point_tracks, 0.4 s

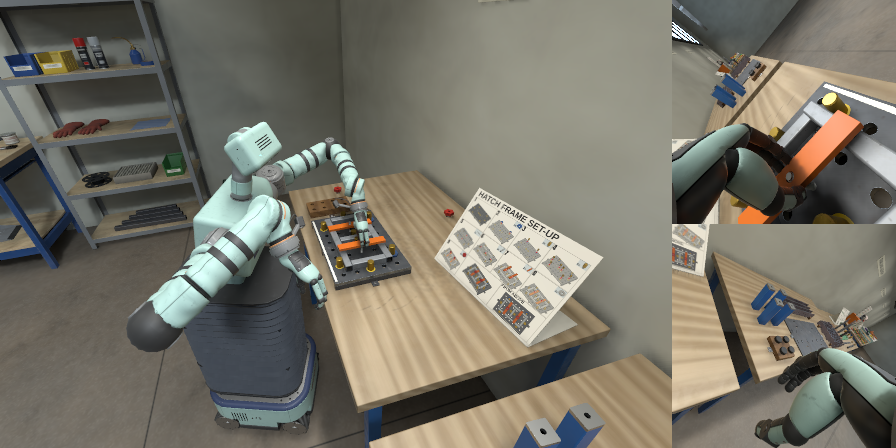R -55 160 720, 6 84 54, 70 35 -62, 45, tips 13 10 104, 18 68 105, 3 68 105. L 94 66 1203, 7 84 54, -25 -50 83, 25, tips 13 -21 104, 17 -59 105, 3 -60 105. Base. Camera 762, -5 -84 -54
0: (304.5, 252.3, 0.656)
1: (301.0, 288.1, 0.741)
2: (320.1, 302.6, 0.700)
3: (0.013, 0.010, 0.104)
4: (0.018, 0.068, 0.105)
5: (0.003, 0.068, 0.105)
10: (359.2, 213.1, 1.138)
11: (358.3, 237.6, 1.221)
12: (362.2, 244.3, 1.184)
13: (0.013, -0.021, 0.104)
14: (0.017, -0.059, 0.105)
15: (0.003, -0.060, 0.105)
base: (0.000, 0.000, 0.000)

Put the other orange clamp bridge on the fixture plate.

0: (304.4, 252.1, 0.656)
1: (300.9, 288.0, 0.741)
2: (319.9, 302.5, 0.700)
5: (0.003, 0.069, 0.105)
10: (359.2, 215.8, 1.143)
11: (359.0, 241.1, 1.220)
12: (361.6, 245.6, 1.195)
13: (0.014, -0.035, 0.100)
14: (0.017, -0.049, 0.103)
15: (0.003, -0.056, 0.104)
